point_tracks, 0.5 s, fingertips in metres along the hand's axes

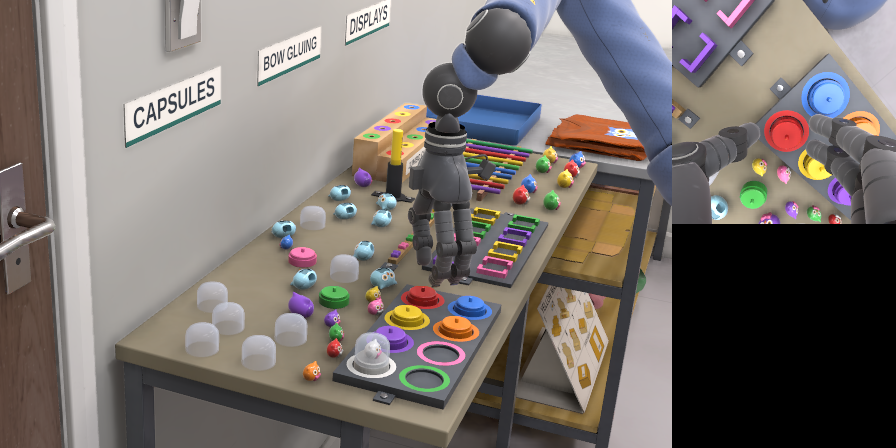R 148 58 1485, -4 93 37, 34 36 -87, 51, tips 0 -38 177, 15 36 178, -15 36 178. Base. Camera 1452, 5 -93 -37
0: (440.4, 186.1, 1.441)
1: (423.9, 252.5, 1.516)
2: (444.1, 271.2, 1.454)
3 thumb: (0.000, -0.038, 0.177)
4 index: (0.015, 0.036, 0.178)
5 middle: (-0.015, 0.036, 0.178)
base: (0.000, 0.000, 0.000)

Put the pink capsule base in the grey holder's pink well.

0: (368.7, 163.5, 1.505)
1: (357.4, 227.7, 1.582)
2: (370.7, 245.2, 1.518)
3 thumb: (0.000, -0.037, 0.177)
